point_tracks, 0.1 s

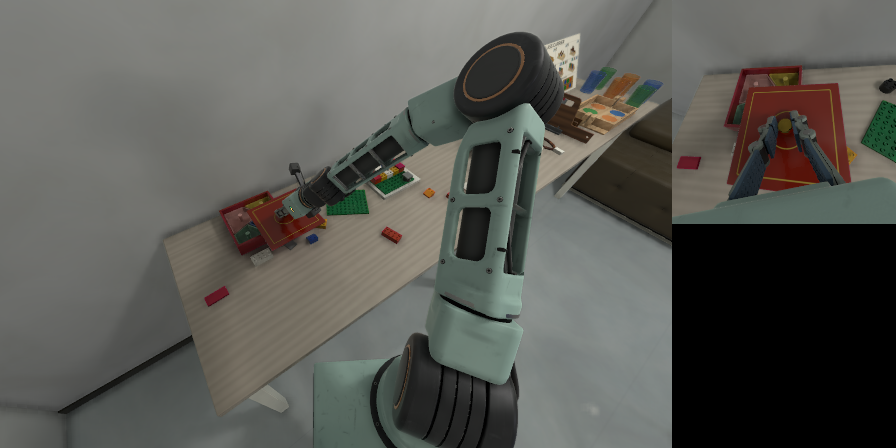R -162 -46 808, -53 14 84, 63 -60 49, 24. Base. Head -3 50. Camera 727, 0 -64 -77
0: (298.8, 200.4, 0.708)
1: (278.0, 212.5, 0.798)
2: (288.2, 204.5, 0.819)
base: (0.000, 0.000, 0.000)
head: (-0.050, 0.879)

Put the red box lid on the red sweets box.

0: (281.7, 196.1, 0.717)
1: (265.9, 206.0, 0.813)
2: (270.8, 202.5, 0.823)
